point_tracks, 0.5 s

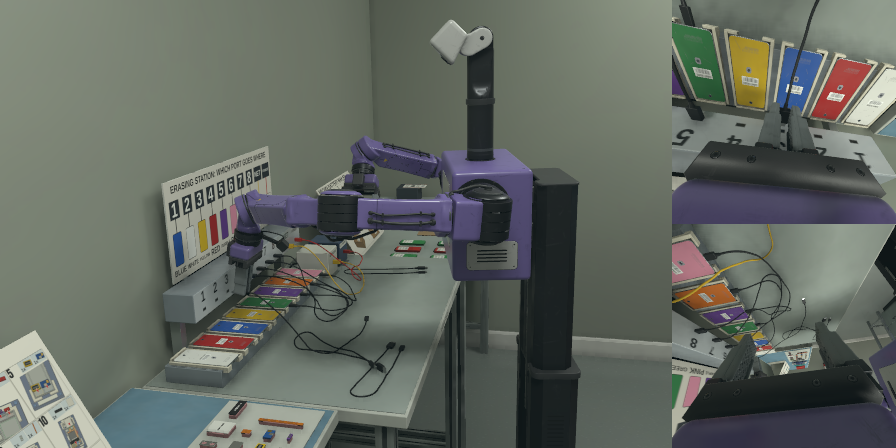R 63 -25 1958, -13 94 -33, 96 3 -29, 84. L -233 159 1667, -15 94 30, -29 25 -92, 15. Base. Camera 691, -5 -97 -24
0: (361.2, 176.9, 1.998)
1: (339.5, 214.0, 1.973)
2: (373.8, 214.8, 1.943)
10: (246.5, 241.9, 1.631)
11: (238.2, 289.3, 1.651)
12: (244.1, 284.6, 1.683)
base: (0.000, 0.000, 0.000)

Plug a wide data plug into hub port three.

0: (361.3, 176.9, 1.997)
1: (339.6, 213.9, 1.973)
2: (373.9, 214.7, 1.943)
10: (240.2, 241.5, 1.636)
11: (233.3, 287.8, 1.662)
12: (236.7, 285.1, 1.681)
